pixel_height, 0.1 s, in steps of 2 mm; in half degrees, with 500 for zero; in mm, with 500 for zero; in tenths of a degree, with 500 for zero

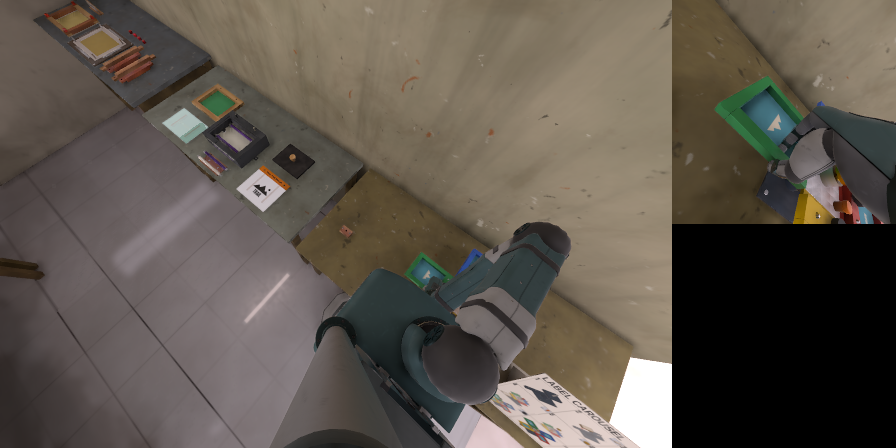R 387 989 88, 7 100 -7, 66 0 75, 6, tips 16 31 124, 16 59 125, 7 45 63. Base. Camera 1913, 0 93 36, 100 0 0

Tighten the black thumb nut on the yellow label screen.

R426288462499499499494t501512496i502489496m500500500
